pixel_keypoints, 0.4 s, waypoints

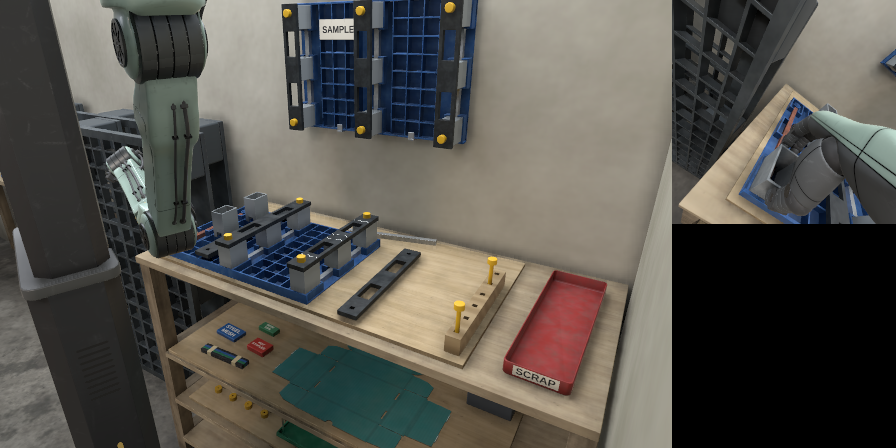R -486 8 1419, 2 92 40, 55 -34 76, 58, tips 19 16 149, 30 94 150, 8 94 150, -13 49 76. Base. Camera 1447, -3 -92 -40

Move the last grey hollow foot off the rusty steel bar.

R330436494328499498345488490t503539490i499478496m500479494r500501495 B500500500
